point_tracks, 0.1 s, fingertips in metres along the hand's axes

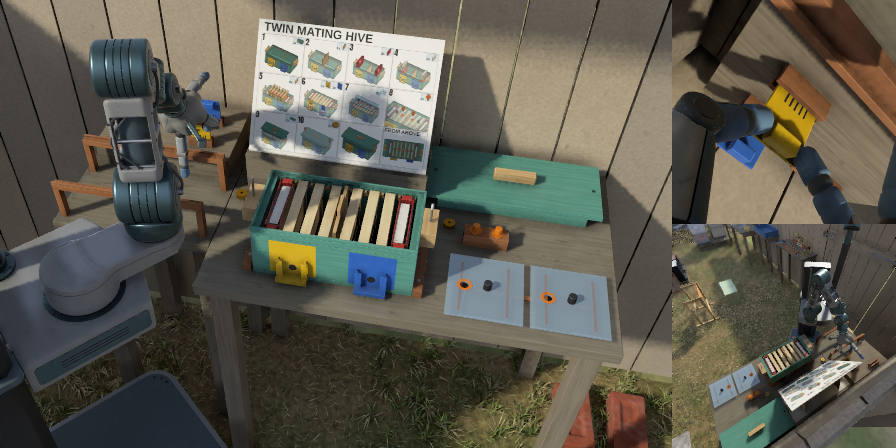R -333 -236 1775, 11 14 98, -98 -16 13, 30, tips 0 -24 157, 120 0 142, 0 24 157, -120 0 142. Base. Camera 1223, 2 -71 -70
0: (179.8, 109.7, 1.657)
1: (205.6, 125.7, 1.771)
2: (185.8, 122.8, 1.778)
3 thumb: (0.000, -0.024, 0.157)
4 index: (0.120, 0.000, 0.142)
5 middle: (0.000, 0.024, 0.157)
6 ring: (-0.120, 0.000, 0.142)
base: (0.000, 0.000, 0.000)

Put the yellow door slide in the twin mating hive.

0: (179.3, 107.0, 1.651)
1: (202.3, 122.8, 1.767)
2: (188.3, 120.7, 1.772)
3 thumb: (0.000, -0.012, 0.151)
4 index: (0.113, 0.000, 0.147)
5 middle: (0.000, 0.005, 0.147)
6 ring: (-0.113, 0.000, 0.147)
